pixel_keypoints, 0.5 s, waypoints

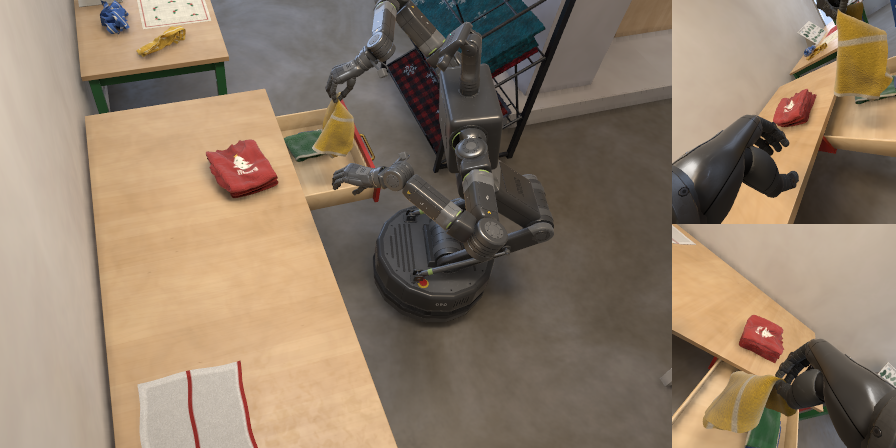R 7 -421 2024, -21 64 74, -95 5 -31, 0, tips 16 43 122, 21 57 125, 4 56 124, -13 52 122, -28 54 109. L 38 -118 1908, -33 46 82, 82 58 0, 39, tips 15 -20 124, 21 -74 125, 4 -74 125, -13 -75 122, -28 -77 109. Base. Camera 2383, 6 -62 -78

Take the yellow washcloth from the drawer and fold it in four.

R512259495507303496501303497t501514494i499489496m500498499r500501500l500501500 L525412500520452500502434500t500500500i500500500m500500500r500500500l500500500 B500500500
